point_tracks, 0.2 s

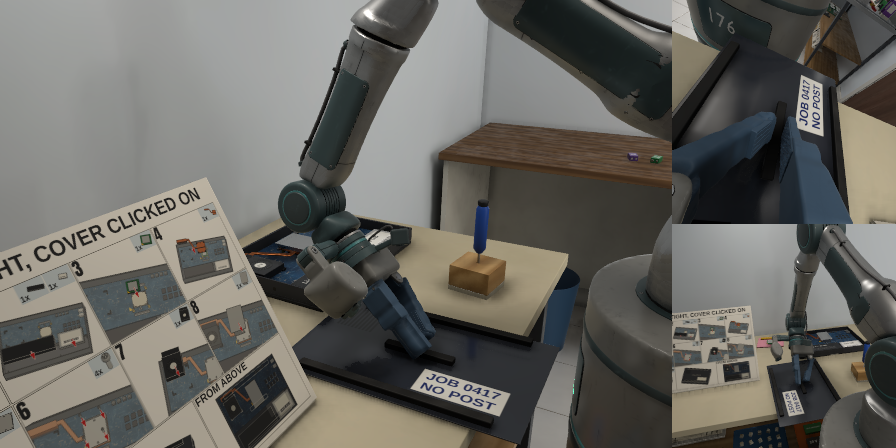R 112 163 835, 59 78 -22, -52 15 -84, 12. Base. Camera 471, -1 -94 -35
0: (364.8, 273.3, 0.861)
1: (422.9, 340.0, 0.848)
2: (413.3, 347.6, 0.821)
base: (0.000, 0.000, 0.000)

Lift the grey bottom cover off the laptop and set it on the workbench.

0: (364.9, 273.3, 0.862)
1: (425.1, 338.2, 0.855)
2: (411.1, 349.4, 0.815)
